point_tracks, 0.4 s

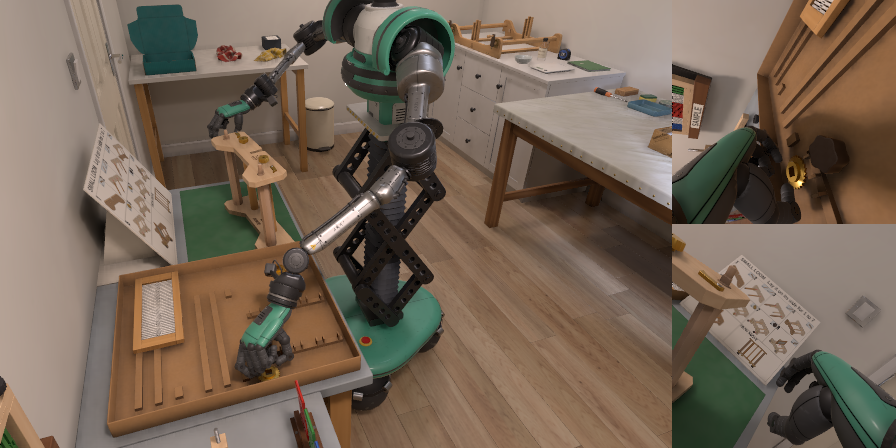R -361 -270 1506, -31 89 32, -78 -5 -62, 34, tips 15 22 124, 24 71 125, 7 71 126, -10 41 66, -22 39 60. L -126 287 906, 24 95 19, 83 -30 46, 18, tips 17 -24 106, 17 -70 107, 6 -44 74, -10 -40 66, -21 -39 59. Base. Camera 750, 0 -84 -54
0: (231.6, 102.3, 1.467)
1: (230.4, 140.2, 1.523)
2: (214.7, 137.5, 1.489)
3: (0.015, 0.022, 0.124)
4: (0.024, 0.071, 0.125)
5: (0.007, 0.071, 0.126)
6: (-0.010, 0.041, 0.066)
7: (-0.022, 0.039, 0.060)
10: (252.7, 315.0, 0.883)
11: (278.2, 367.5, 0.914)
12: (260.8, 376.3, 0.897)
13: (0.017, -0.024, 0.106)
14: (0.017, -0.070, 0.107)
15: (0.006, -0.044, 0.074)
16: (-0.010, -0.040, 0.066)
17: (-0.021, -0.039, 0.059)
base: (0.000, 0.000, 0.000)

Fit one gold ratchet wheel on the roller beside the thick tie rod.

5: (0.006, 0.071, 0.125)
7: (-0.021, 0.039, 0.060)
10: (253.2, 317.7, 0.886)
11: (278.3, 370.0, 0.918)
12: (261.4, 378.6, 0.901)
14: (0.017, -0.069, 0.107)
15: (0.006, -0.043, 0.074)
